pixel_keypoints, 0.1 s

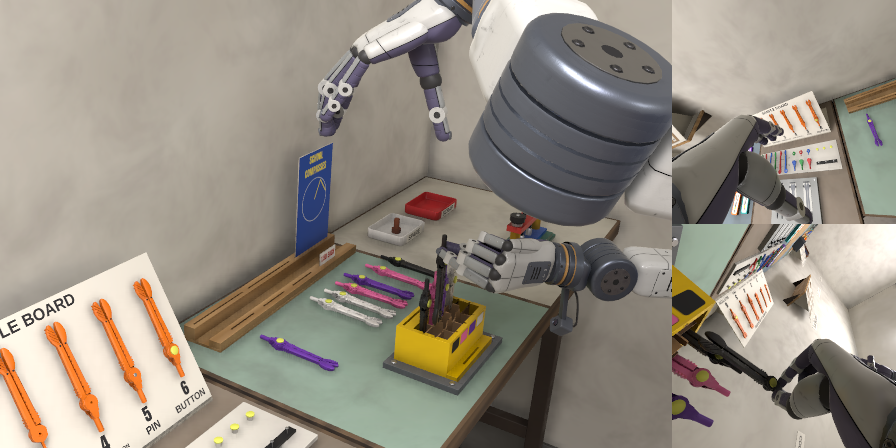R 160 38 1062, -85 -36 38, -49 30 -82, 0, tips 15 38 124, 16 57 126, 6 45 64, -10 42 57, -21 41 52. L 53 -103 791, -3 92 39, 98 10 -15, 96, tips 15 12 123, 21 -106 124, 4 -106 125, -13 -107 122, -28 -104 102. Base. Camera 643, 4 -92 -39

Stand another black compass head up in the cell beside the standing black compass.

R689604509611551509606558509t501509497i502490497m500500500r500500500l500500500 L557176500 B500500500
